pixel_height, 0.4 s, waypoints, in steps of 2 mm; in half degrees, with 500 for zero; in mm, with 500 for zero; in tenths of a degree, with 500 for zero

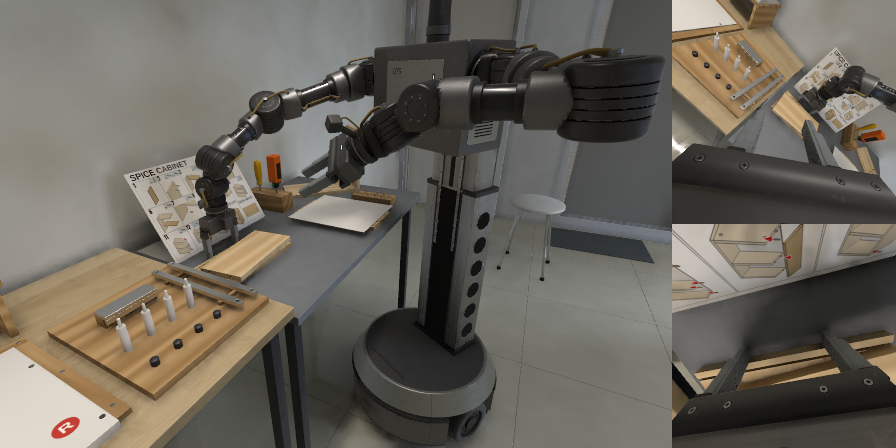R -374 522 1011, 0 100 0, 48 0 88, 100. L -64 215 710, -81 53 25, 4 -38 93, 53. Base. Camera 1279, -1 40 91, 100 3 0

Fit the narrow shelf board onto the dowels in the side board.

R237252378500500500500 L325185518566473485474 B500500500
